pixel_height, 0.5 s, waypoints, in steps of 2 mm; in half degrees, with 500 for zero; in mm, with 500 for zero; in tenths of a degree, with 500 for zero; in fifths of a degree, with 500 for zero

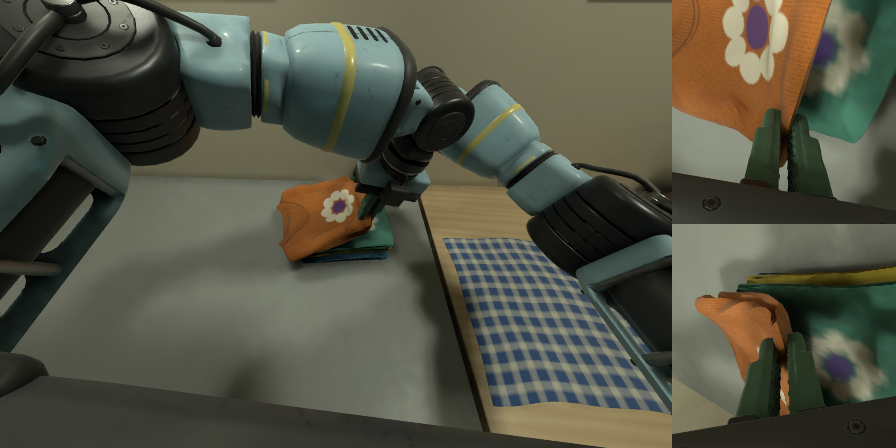R 50 319 429, -59 81 -6, 80 59 8, 8. L 60 317 305, -30 95 8, 95 29 9, 8. Base. Head 6 49. Camera 1254, 0 75 66, 100 0 0

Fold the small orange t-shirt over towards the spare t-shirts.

R365181457500501494501 L376219459500500493500 B500500500
